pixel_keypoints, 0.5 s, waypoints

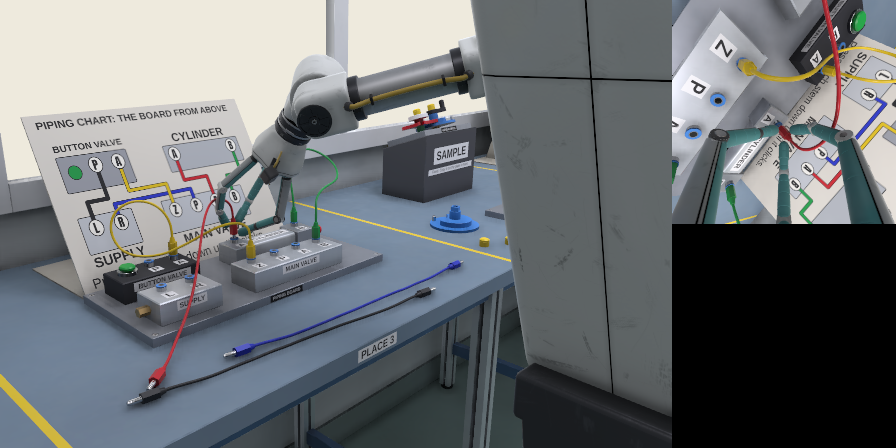R -169 -1 1051, -50 67 55, -67 -70 25, 19, tips 0 -16 199, 14 8 199, -14 8 199. Base. Camera 1187, 1 -96 -29

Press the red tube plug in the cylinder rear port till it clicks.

R417399504406499495391483497t500500500i500500500m500500500 B500500500
